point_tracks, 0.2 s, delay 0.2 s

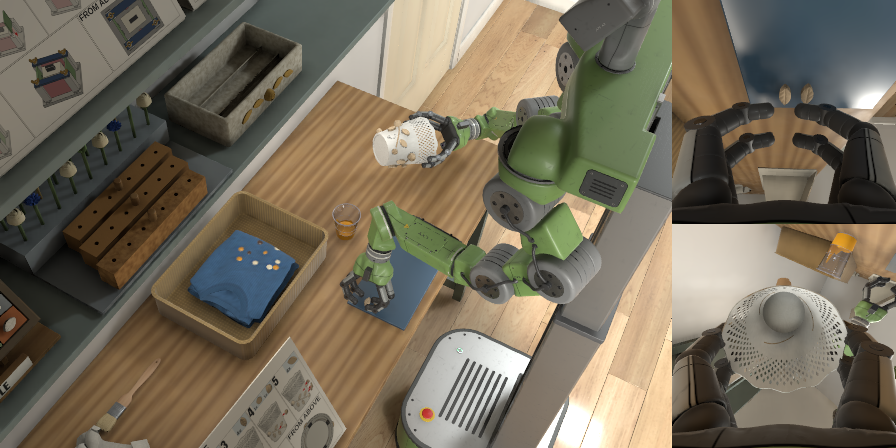R 227 -225 2028, -88 24 -40, 35 90 -25, 112, tips 18 -65 147, 18 64 147, -18 64 147, -18 -62 147. L 68 197 1854, -20 81 55, 87 40 -28, 19, tips 18 18 131, 18 -18 130, -18 -18 130, -18 18 130. Base. Camera 1606, 3 -62 -78
0: (455.4, 131.4, 2.076)
1: (409.7, 118.5, 2.044)
2: (428.3, 161.3, 2.011)
3: (0.018, -0.065, 0.147)
4: (0.018, 0.064, 0.147)
5: (-0.018, 0.064, 0.147)
6: (-0.018, -0.062, 0.147)
10: (373.6, 264.7, 1.788)
11: (369.6, 306.1, 1.848)
12: (355.6, 299.2, 1.860)
13: (0.018, 0.018, 0.131)
14: (0.018, -0.018, 0.130)
15: (-0.018, -0.018, 0.130)
16: (-0.018, 0.018, 0.130)
base: (0.000, 0.000, 0.000)

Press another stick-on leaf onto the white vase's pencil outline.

0: (455.3, 131.4, 2.076)
1: (410.7, 120.8, 2.042)
2: (427.2, 158.7, 2.013)
3: (0.018, -0.039, 0.150)
4: (0.020, 0.021, 0.148)
5: (-0.016, 0.021, 0.148)
6: (-0.016, -0.026, 0.148)
10: (373.5, 268.1, 1.800)
11: (369.6, 309.2, 1.860)
12: (355.7, 302.3, 1.872)
13: (0.018, 0.018, 0.130)
16: (-0.018, 0.017, 0.130)
